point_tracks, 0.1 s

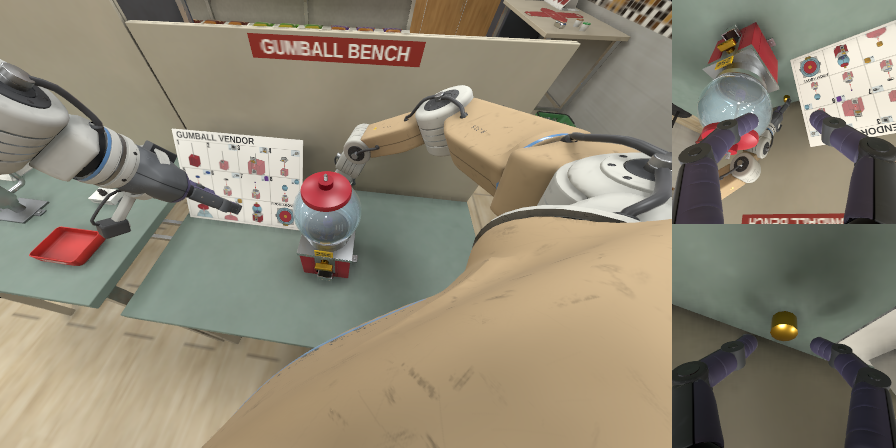R 2 -125 837, -17 18 97, -93 30 -22, 48, tips 0 -33 146, 0 32 146. L -201 -42 388, 25 16 96, -87 -40 29, 47, tips 0 32 146, 0 -32 147. Base. Head -37 54. Camera 663, 0 -58 -81
0: (341.8, 177.7, 0.721)
1: (343.8, 187.2, 0.845)
2: (326.8, 192.2, 0.830)
3: (0.000, -0.033, 0.146)
4: (0.000, 0.032, 0.146)
10: (146.0, 172.5, 0.273)
11: (205.6, 191.7, 0.397)
12: (233.2, 206.0, 0.378)
13: (0.000, 0.032, 0.146)
14: (0.000, -0.032, 0.147)
base: (0.000, 0.000, 0.000)
head: (-0.643, 0.948)

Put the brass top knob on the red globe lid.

0: (340.4, 180.8, 0.745)
1: (342.6, 189.4, 0.869)
2: (326.0, 194.3, 0.854)
10: (146.0, 172.4, 0.273)
11: (205.6, 191.6, 0.398)
12: (233.2, 205.9, 0.378)
